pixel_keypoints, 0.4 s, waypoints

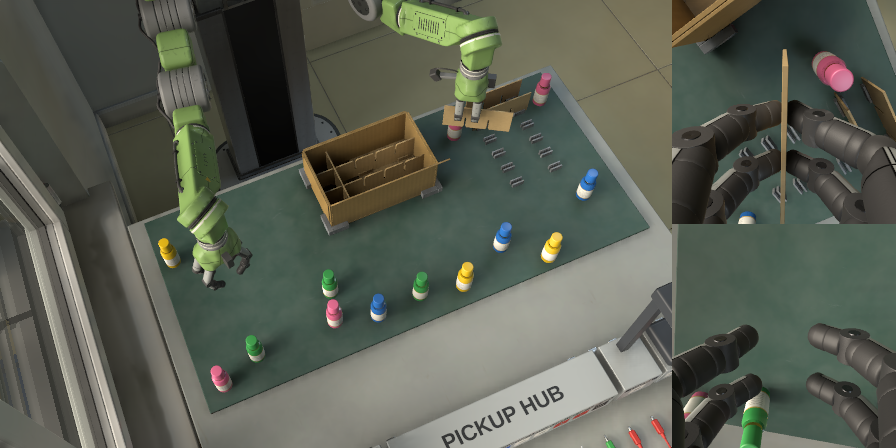R -232 97 1649, 4 47 88, 78 -56 26, 31, tips 19 -23 146, 18 23 147, -18 23 146, -18 -24 147. L 295 -253 1767, 5 46 89, 18 -88 45, 0, tips 19 6 146, 18 -7 146, -18 -6 146, -18 6 146. Base. Camera 1647, -4 -47 -88

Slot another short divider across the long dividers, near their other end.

R380529500379579499401556500t500500500i500500499m500500500r500500499 L568285484570331485565340486t500477486i500533478m500534478r500469479
